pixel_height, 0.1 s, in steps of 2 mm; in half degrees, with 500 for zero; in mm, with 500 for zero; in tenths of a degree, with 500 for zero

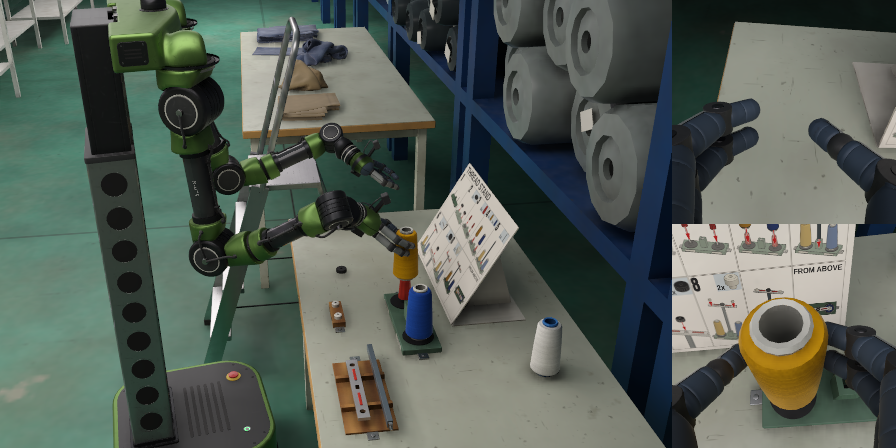R 154 870 1678, 80 59 9, 11 0 -99, 49, tips 0 -32 145, 12 32 147, -12 35 146. L 160 913 2160, 82 57 4, 5 -1 -100, 36, tips 0 27 146, 12 -26 146, -12 -26 147. Base. Camera 1802, -1 44 90, 100 2 0

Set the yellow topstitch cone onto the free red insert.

R403254448500500500485t500515497i500488498m500488498 L392182444500500500501t500500500i500500500m500500500 B500500500
